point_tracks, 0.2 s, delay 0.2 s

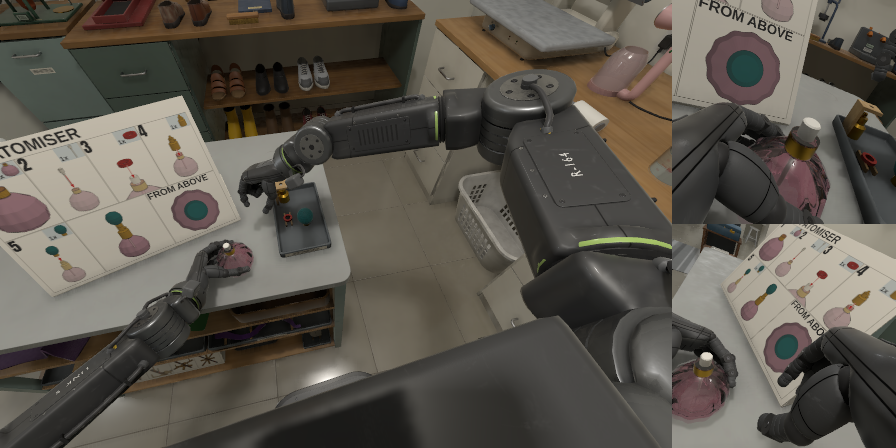R -168 -39 564, -24 74 63, -94 -33 3, 17, tips 12 19 105, 12 61 106, 6 36 62, -8 34 55, -18 33 50. L -224 72 601, 69 -18 70, 62 64 -45, 69, tips 13 2 104, 18 -76 106, 4 -81 105, -10 -79 102, -23 -76 91. Base. Camera 569, 0 -57 -82
0: (259.1, 153.2, 0.488)
1: (263.7, 207.6, 0.563)
2: (247.3, 201.8, 0.564)
3: (0.012, 0.019, 0.105)
4: (0.012, 0.061, 0.106)
5: (0.006, 0.036, 0.062)
6: (-0.008, 0.034, 0.055)
7: (-0.018, 0.033, 0.050)
10: (175.9, 271.6, 0.517)
11: (244.4, 269.3, 0.581)
12: (226.4, 241.9, 0.621)
13: (0.013, 0.002, 0.104)
14: (0.018, -0.076, 0.106)
15: (0.004, -0.081, 0.105)
16: (-0.010, -0.079, 0.102)
17: (-0.023, -0.076, 0.091)
base: (0.000, 0.000, 0.000)

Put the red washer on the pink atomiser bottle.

0: (270.6, 143.8, 0.505)
1: (280.5, 194.8, 0.589)
2: (263.0, 193.9, 0.583)
4: (0.012, 0.060, 0.106)
5: (0.005, 0.037, 0.063)
7: (-0.017, 0.033, 0.049)
10: (176.2, 271.8, 0.517)
11: (242.9, 267.1, 0.585)
12: (228.1, 244.3, 0.618)
13: (0.011, -0.009, 0.105)
14: (0.017, -0.070, 0.105)
15: (0.005, -0.077, 0.105)
16: (-0.009, -0.077, 0.102)
